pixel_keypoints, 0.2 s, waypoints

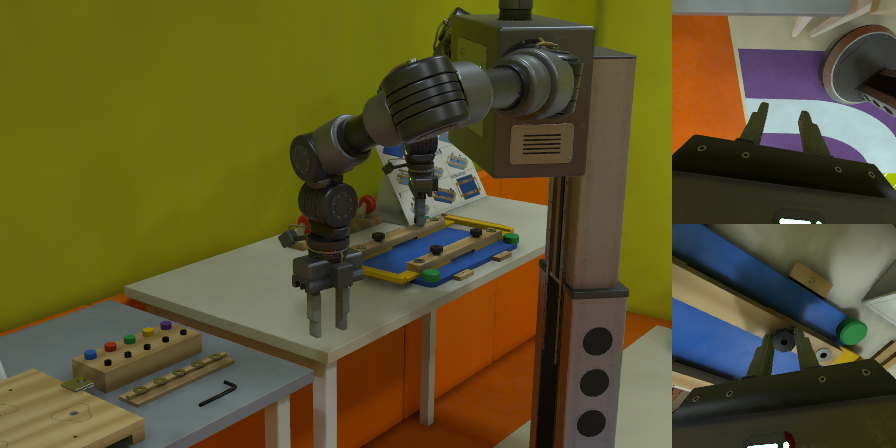R 217 -13 2473, 1 96 28, -5 -28 96, 29. L -12 165 1547, 0 96 27, 78 -17 60, 43. Base. Camera 727, 0 -96 -28

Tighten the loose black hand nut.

R583424500583494502582487498 L491545500
